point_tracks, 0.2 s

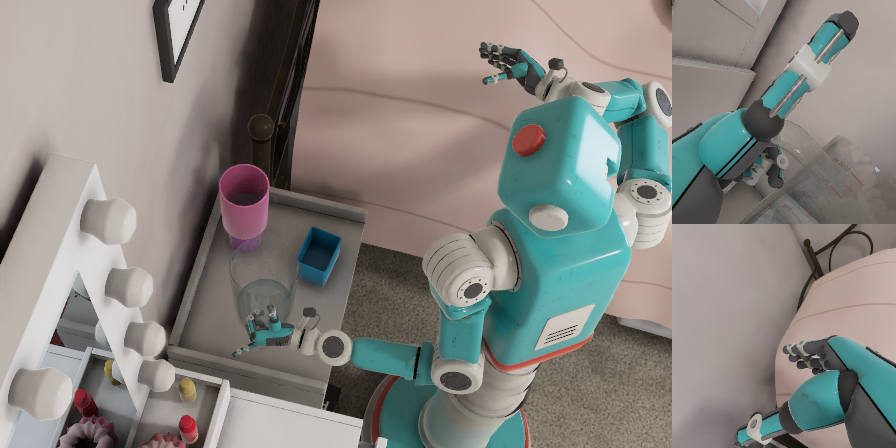R 231 -247 1382, -100 -3 6, 6 -78 62, 63, tips 10 -8 81, 14 69 82, 3 70 83, -8 70 80, -19 69 68. L -149 140 1506, -59 -71 39, 81 -52 28, 0, tips 81 -13 27, 5 -16 57, 6 -28 41, -4 -27 39, -37 -88 38. Camera 1609, 8 -46 -88
0: (564.5, 63.8, 1.374)
1: (486.7, 81.0, 1.356)
2: (484.3, 44.7, 1.408)
3: (0.010, -0.008, 0.081)
4: (0.014, 0.069, 0.082)
5: (0.003, 0.070, 0.083)
6: (-0.008, 0.070, 0.080)
7: (-0.019, 0.069, 0.068)
10: (286.6, 361.6, 1.460)
11: (251.0, 303.3, 1.509)
12: (241.0, 309.8, 1.503)
13: (0.081, -0.013, 0.027)
14: (0.005, -0.016, 0.057)
15: (0.006, -0.028, 0.041)
16: (-0.004, -0.027, 0.039)
17: (-0.037, -0.088, 0.038)

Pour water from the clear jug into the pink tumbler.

0: (564.5, 63.9, 1.374)
1: (486.7, 81.0, 1.356)
2: (484.3, 44.7, 1.407)
10: (284.2, 368.8, 1.492)
11: (250.7, 308.7, 1.534)
12: (240.8, 315.1, 1.530)
14: (0.004, -0.016, 0.056)
15: (0.007, -0.030, 0.038)
16: (-0.004, -0.028, 0.037)
17: (-0.037, -0.088, 0.037)
